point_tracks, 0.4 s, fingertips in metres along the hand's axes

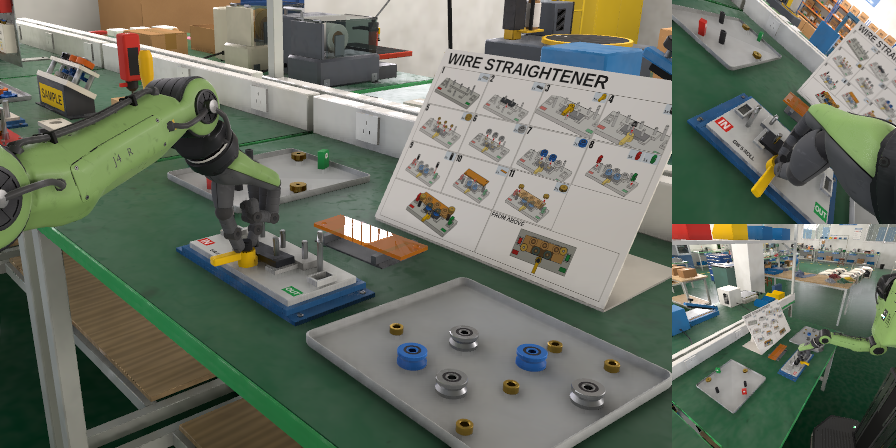R -120 20 978, -1 93 36, 63 -28 72, 2, tips 14 35 124, 16 59 125, 7 44 69, -10 40 61. Base. Camera 423, 1 -94 -35
0: (240.4, 150.3, 0.934)
1: (238.0, 240.7, 0.970)
2: (250.0, 235.9, 0.986)
3 thumb: (0.014, 0.035, 0.124)
4 index: (0.016, 0.059, 0.125)
5 middle: (0.007, 0.044, 0.069)
6 ring: (-0.010, 0.040, 0.061)
base: (0.000, 0.000, 0.000)

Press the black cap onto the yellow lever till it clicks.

0: (240.7, 157.3, 0.938)
1: (238.7, 247.2, 0.973)
2: (249.6, 242.8, 0.987)
3 thumb: (0.018, 0.061, 0.112)
4 index: (0.020, 0.033, 0.113)
5 middle: (0.007, 0.044, 0.064)
6 ring: (-0.010, 0.042, 0.057)
